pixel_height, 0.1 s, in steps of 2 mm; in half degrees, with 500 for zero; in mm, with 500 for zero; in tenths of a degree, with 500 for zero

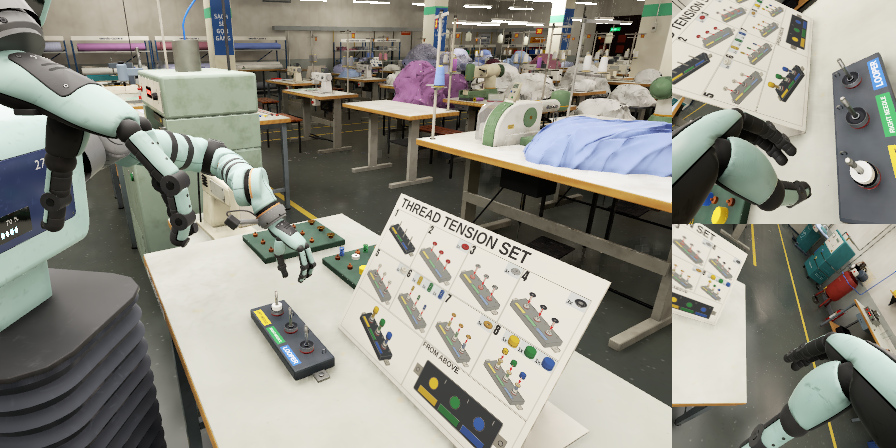R -154 112 292, 0 100 0, 99 0 -15, 81, tips 13 -10 103, 18 89 104, 3 90 105. L -93 441 833, 1 100 -3, -91 2 41, 27, tips 12 -19 105, 20 -59 106, 6 -59 105. Base. Camera 1336, 0 37 93, 100 1 0

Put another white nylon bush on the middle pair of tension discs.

R116220612 L309264449501489500501t500500500i500500500m500500500 B500500500
